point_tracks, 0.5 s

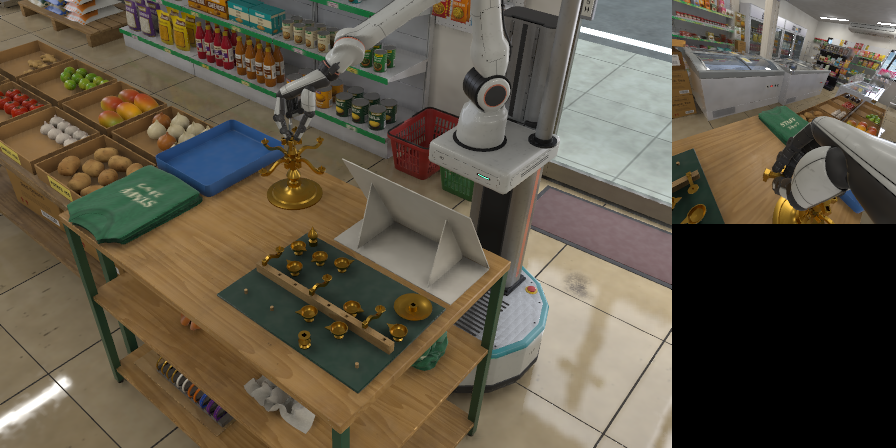R -123 -259 1870, -10 95 30, -97 -16 16, 2, tips 21 55 176, 33 78 177, 9 78 177, -14 60 80, -31 60 73. Base. Camera 2041, -1 -79 -61
0: (295.7, 90.9, 1.834)
1: (295.9, 133.6, 1.868)
2: (288.5, 132.6, 1.872)
3: (0.021, 0.055, 0.176)
4: (0.033, 0.078, 0.177)
5: (0.009, 0.078, 0.177)
6: (-0.014, 0.060, 0.080)
7: (-0.031, 0.060, 0.073)
base: (0.000, 0.000, 0.000)

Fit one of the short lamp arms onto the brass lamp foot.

0: (292.0, 69.9, 1.882)
1: (293.8, 111.8, 1.916)
2: (287.1, 111.4, 1.917)
3: (0.024, 0.078, 0.167)
4: (0.031, 0.067, 0.173)
5: (0.008, 0.068, 0.172)
6: (-0.015, 0.060, 0.079)
